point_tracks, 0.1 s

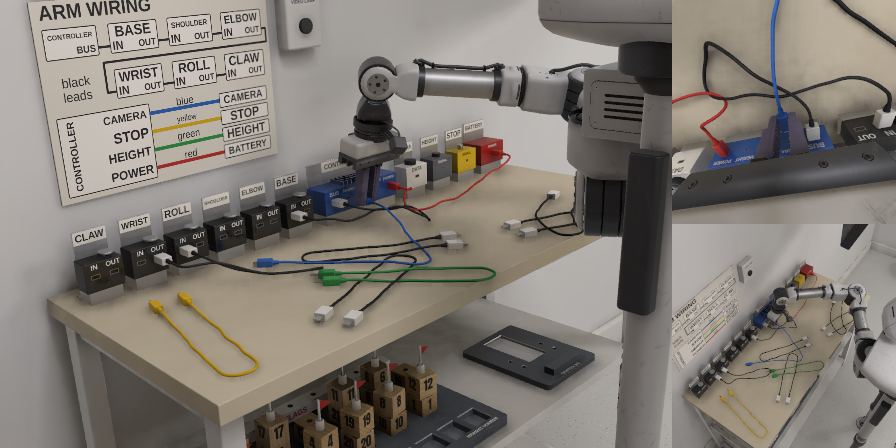R 54 -49 1456, -7 89 44, -74 25 -63, 13. Base. Camera 460, -6 -95 -31
0: (370.6, 134.7, 1.403)
1: (370.7, 194.2, 1.466)
2: (358.0, 198.3, 1.446)
base: (0.000, 0.000, 0.000)

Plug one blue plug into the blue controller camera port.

0: (369.6, 134.6, 1.405)
1: (367.2, 194.8, 1.465)
2: (359.5, 197.2, 1.452)
